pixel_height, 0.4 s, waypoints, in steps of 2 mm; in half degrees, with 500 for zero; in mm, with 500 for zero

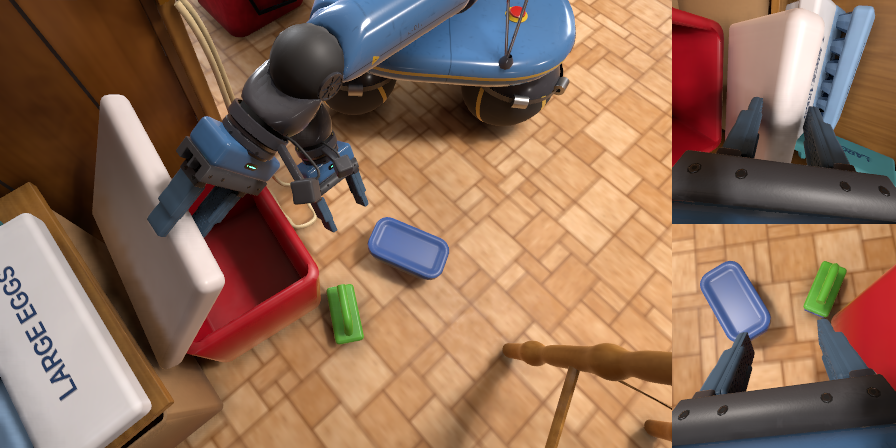R 31 649 298, 36 81 -46, -73 -6 -68, 69. L -168 413 174, -65 51 -56, -43 -86 -28, 45. Camera 857, 2 92 39, 100 -2 0

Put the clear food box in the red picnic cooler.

R361221045505455496525 L181222222500500500497
